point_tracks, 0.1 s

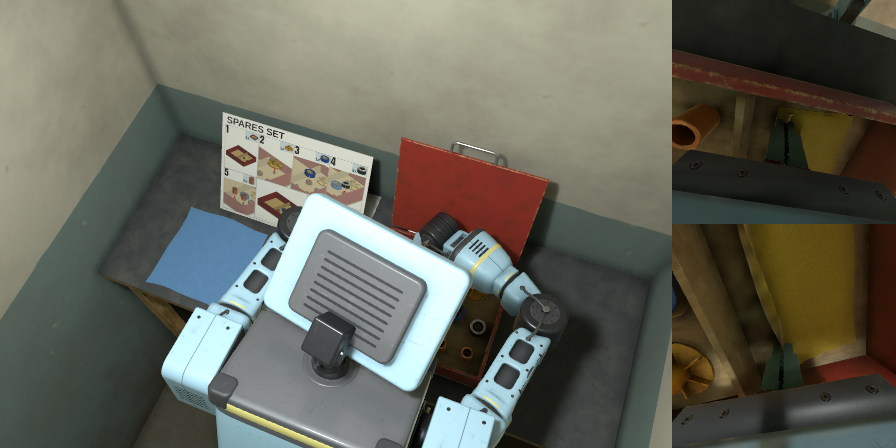R 245 110 1686, 2 45 90, -92 -34 19, 2. L 175 275 1611, 2 44 90, -93 -33 18, 2. Base. Camera 1591, -8 -46 -88
0: (433.9, 246.1, 1.579)
1: (432.6, 266.6, 1.684)
2: (424.6, 263.6, 1.688)
10: (409.0, 318.7, 1.503)
11: (400.9, 331.7, 1.613)
12: (409.3, 334.9, 1.609)
base: (0.000, 0.000, 0.000)

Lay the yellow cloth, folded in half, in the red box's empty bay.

0: (433.9, 246.1, 1.579)
1: (434.7, 267.3, 1.683)
2: (422.6, 262.8, 1.689)
10: (409.0, 318.7, 1.503)
11: (398.8, 330.9, 1.614)
12: (411.4, 335.7, 1.608)
